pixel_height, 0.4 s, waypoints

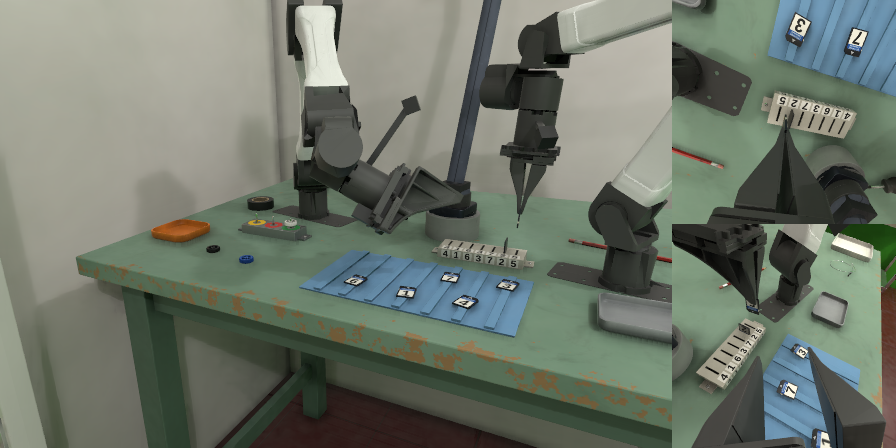R 162 174 672, 87 48 -12, 6 -34 -94, 50. L 284 201 712, -8 100 -3, -91 -6 40, 1. Camera 298, -1 30 95, 100 2 0

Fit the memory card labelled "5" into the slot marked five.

R448196124500500500500 L522223066503508490499
